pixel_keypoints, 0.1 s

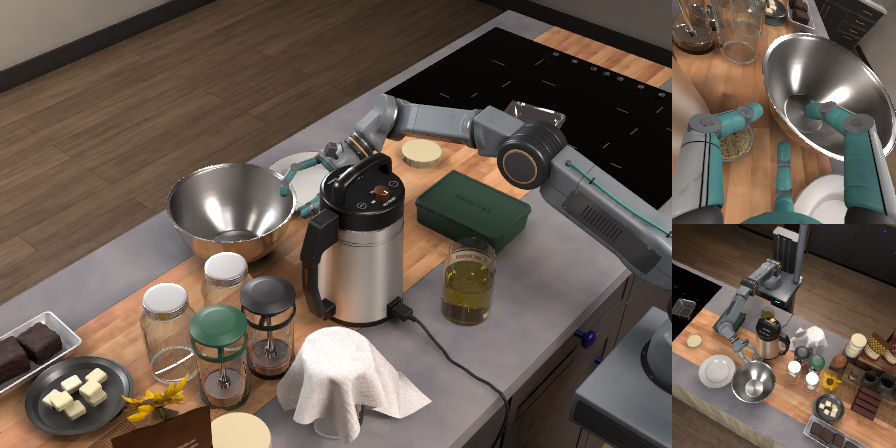R -74 -40 1813, -73 69 -2, -45 -46 76, 56, tips 0 -36 146, 31 18 147, -31 18 146. Camera 1235, 1 -78 -63

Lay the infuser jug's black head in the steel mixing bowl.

R520382494484457494467430497t500500500i500500500m501500500
